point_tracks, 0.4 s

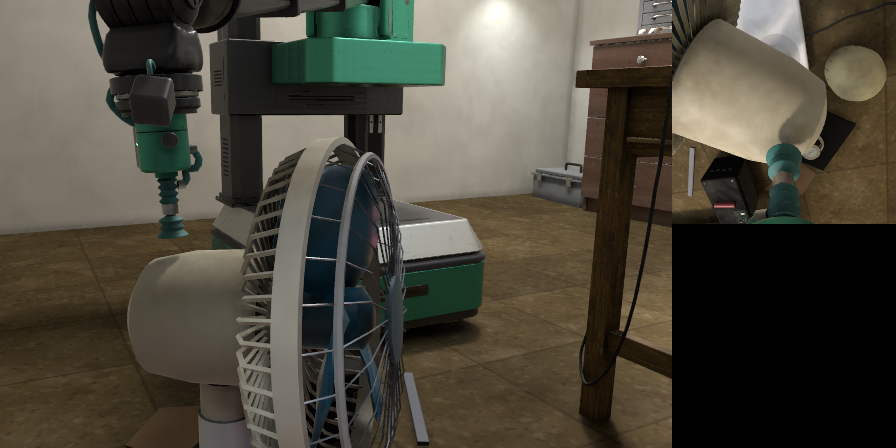R -133 10 506, 6 98 18, -89 13 -44, 0. Camera 500, 1 -98 -19
0: (156.1, 84.2, 0.485)
1: (184.2, 233.1, 0.510)
2: (159.5, 236.5, 0.501)

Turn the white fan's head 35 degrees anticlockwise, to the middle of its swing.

0: (157.5, 103.4, 0.487)
1: (185.2, 250.6, 0.512)
2: (160.7, 254.3, 0.504)
